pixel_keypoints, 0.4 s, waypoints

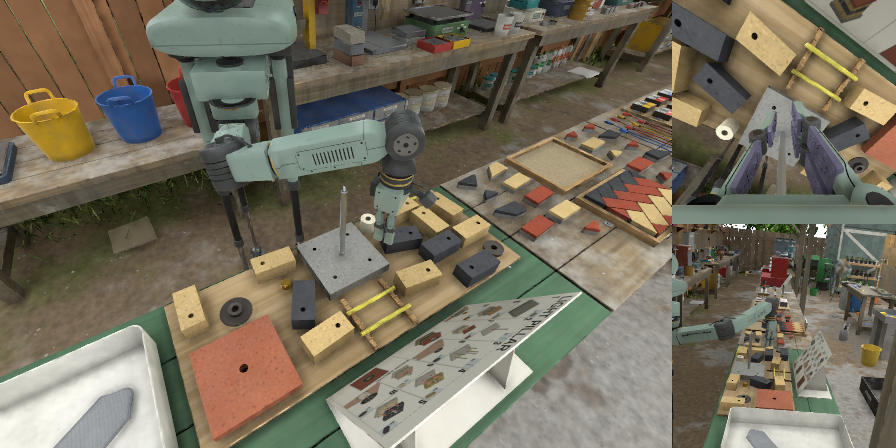R 117 17 721, -1 71 70, -48 61 -63, 19. Base. Camera 715, 1 -71 -70

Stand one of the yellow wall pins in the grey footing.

R553508517543552516550571513 B500500500
